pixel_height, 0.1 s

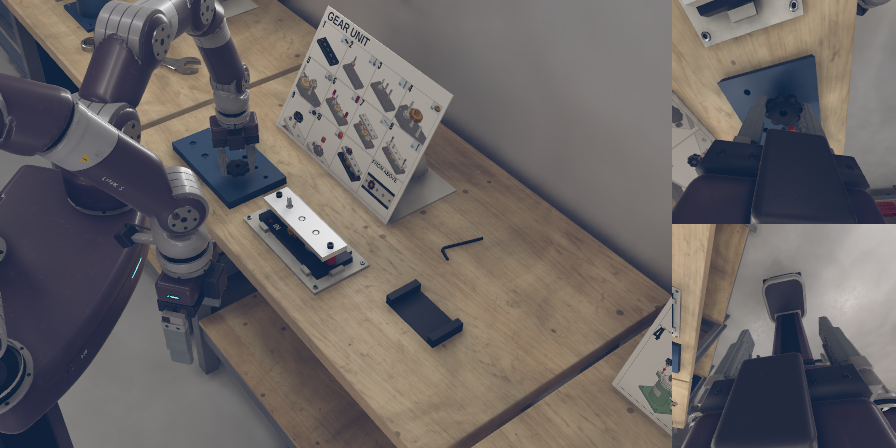R -186 919 782, 0 100 0, -25 0 -97, 94. L -205 1197 1457, -1 100 0, -98 -1 -18, 48. Base. Camera 1256, 0 68 73, 100 0 0

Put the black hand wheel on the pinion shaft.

R195324337500500500500 L247166082499498500490 B500500500
